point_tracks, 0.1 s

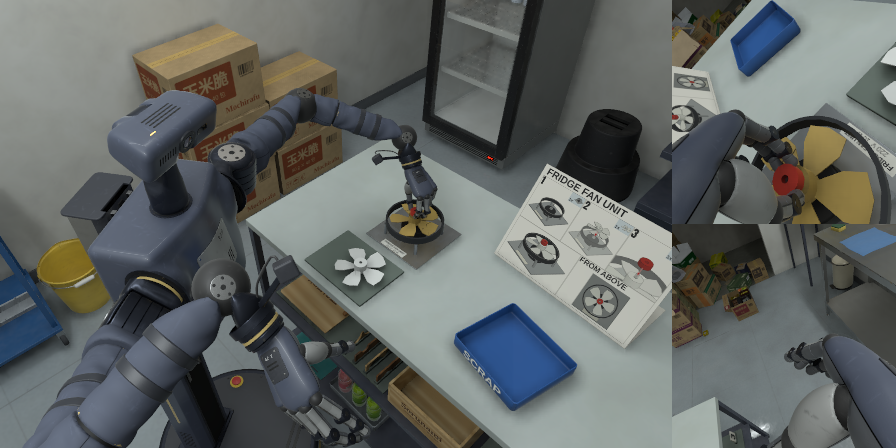R 23 219 698, 75 33 57, 11 79 -60, 96, tips 15 -12 123, 21 106 124, 4 106 125, -13 107 122, -28 104 102. L 236 -39 1556, 3 72 70, -47 -61 64, 23, tips 16 -27 124, 24 -63 125, 6 -66 125, -10 -41 63, -21 -39 57. Base. Camera 1961, -4 -72 -69
0: (279.2, 371.9, 0.630)
1: (346.8, 346.2, 0.733)
2: (357.9, 431.4, 0.663)
3: (0.015, -0.012, 0.123)
4: (0.021, 0.106, 0.124)
5: (0.004, 0.106, 0.125)
6: (-0.013, 0.107, 0.122)
7: (-0.028, 0.104, 0.102)
10: (417.5, 178.8, 1.473)
11: (410.2, 205.8, 1.570)
12: (418.2, 214.3, 1.543)
13: (0.016, -0.027, 0.124)
14: (0.024, -0.063, 0.125)
15: (0.006, -0.066, 0.125)
16: (-0.010, -0.041, 0.063)
17: (-0.021, -0.039, 0.057)
base: (0.000, 0.000, 0.000)

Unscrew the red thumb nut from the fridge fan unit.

0: (279.2, 371.1, 0.630)
1: (346.8, 345.6, 0.733)
2: (357.9, 430.7, 0.664)
10: (417.0, 177.9, 1.475)
11: (410.4, 207.2, 1.565)
12: (417.9, 211.2, 1.551)
13: (0.016, -0.039, 0.120)
14: (0.022, -0.055, 0.123)
15: (0.006, -0.056, 0.122)
16: (-0.010, -0.041, 0.061)
17: (-0.020, -0.039, 0.055)
